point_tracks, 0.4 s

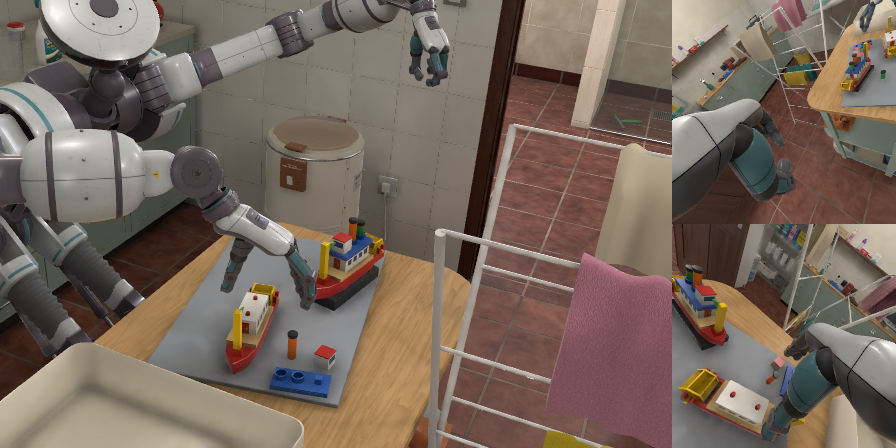R -120 114 1343, -4 88 47, 98 12 -13, 119, tips 22 -14 152, 30 125 155, 5 130 154. L 221 -348 1905, -6 88 48, -49 -44 75, 13, tips 24 -35 133, 26 -81 135, 9 -54 93. Camera 891, 7 -88 -48
0: (266.2, 228.3, 1.286)
1: (227.8, 283.3, 1.352)
2: (305.2, 293.8, 1.333)
3: (0.022, -0.014, 0.152)
4: (0.030, 0.125, 0.155)
5: (0.005, 0.130, 0.154)
10: (430.1, 34.0, 1.848)
11: (420.5, 80.2, 1.917)
12: (428.1, 84.2, 1.893)
13: (0.024, -0.035, 0.133)
14: (0.026, -0.081, 0.135)
15: (0.009, -0.054, 0.093)

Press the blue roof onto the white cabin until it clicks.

0: (287.2, 233.1, 1.236)
1: (247.4, 290.3, 1.302)
2: (326.1, 300.5, 1.285)
3: (0.022, -0.010, 0.153)
4: (0.029, 0.126, 0.155)
5: (0.005, 0.126, 0.154)
10: (430.1, 34.0, 1.848)
11: (420.4, 80.2, 1.917)
12: (428.1, 84.2, 1.893)
